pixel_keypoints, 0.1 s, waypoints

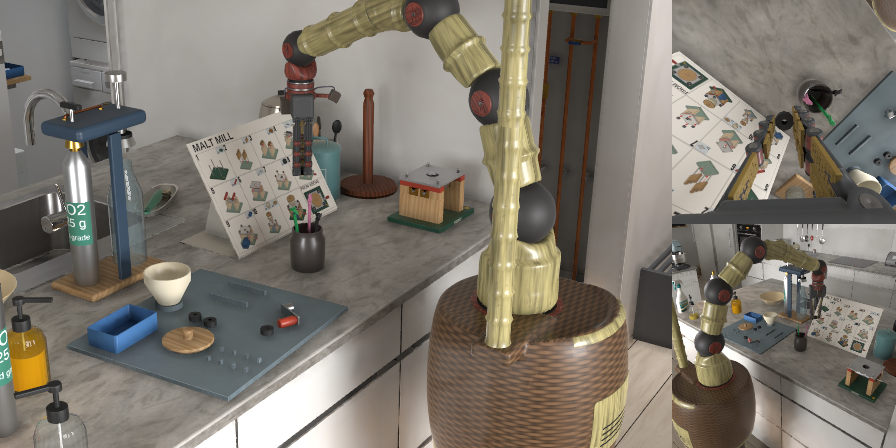R -83 -141 2451, -1 93 36, 16 35 -92, 26. Base. Camera 990, 0 -93 -36

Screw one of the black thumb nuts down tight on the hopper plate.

R510330544505398540515403547 B500500500
